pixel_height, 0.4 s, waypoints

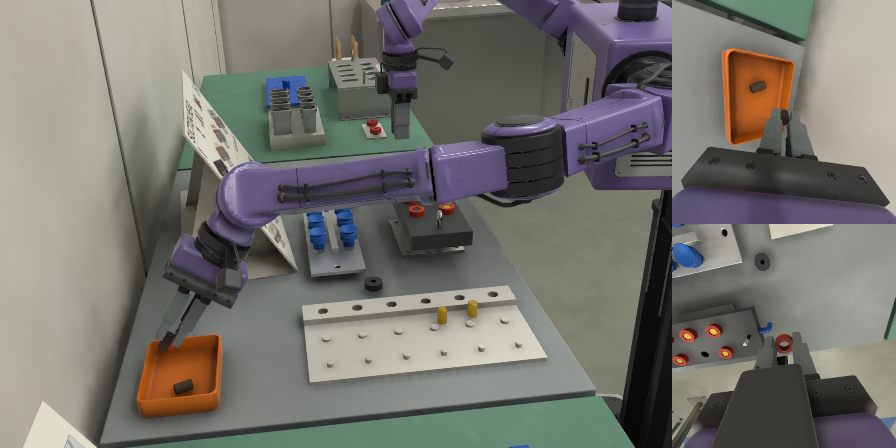R 102 449 1308, -1 100 0, -10 0 99, 25. L -242 518 755, -55 82 -17, -82 -57 -4, 12. Base. Camera 595, -2 44 90, 100 5 0

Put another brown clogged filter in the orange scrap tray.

R399129147500500500494 L173346052500500500495 B500500500
